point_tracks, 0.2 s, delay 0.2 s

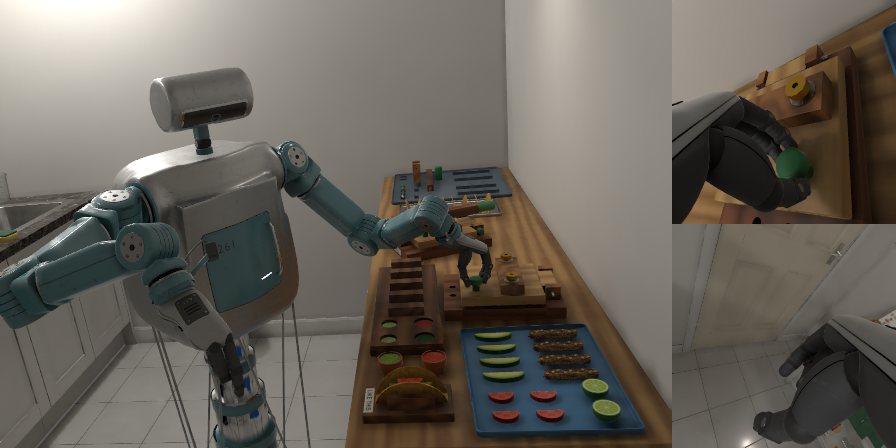R -152 220 858, 24 89 39, 54 21 -81, 29, tips 15 17 124, 15 77 125, 6 43 74. L 347 140 1509, 11 94 31, -90 23 -38, 27, tips 15 -26 124, 24 -70 126, 6 -67 126. Base. Camera 734, -11 -94 -31
0: (200.4, 307.6, 0.810)
1: (221.5, 370.5, 0.877)
2: (235.1, 384.9, 0.838)
3: (0.015, 0.017, 0.124)
4: (0.015, 0.077, 0.125)
5: (0.006, 0.043, 0.074)
10: (471.6, 233.9, 1.471)
11: (466.0, 281.3, 1.500)
12: (481.1, 276.3, 1.518)
13: (0.015, -0.026, 0.124)
14: (0.024, -0.070, 0.126)
15: (0.006, -0.067, 0.126)
base: (0.000, 0.000, 0.000)

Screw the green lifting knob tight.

0: (200.4, 307.6, 0.810)
1: (221.6, 370.6, 0.877)
2: (235.1, 384.9, 0.838)
10: (471.7, 234.1, 1.472)
11: (468.1, 280.2, 1.506)
12: (479.3, 277.8, 1.512)
13: (0.016, -0.035, 0.122)
14: (0.023, -0.062, 0.124)
15: (0.006, -0.063, 0.124)
